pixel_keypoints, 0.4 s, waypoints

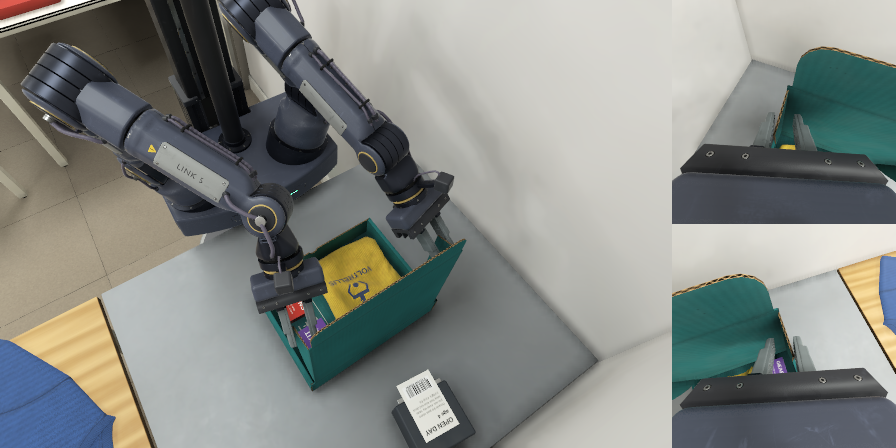R -56 184 704, 20 92 35, -95 27 -16, 26. L 196 46 788, 53 76 37, -66 64 -38, 26. Base. Camera 985, 0 -51 -86

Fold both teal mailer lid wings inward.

R441573497478655502449675497 L582452503596545502615521501 B500500500
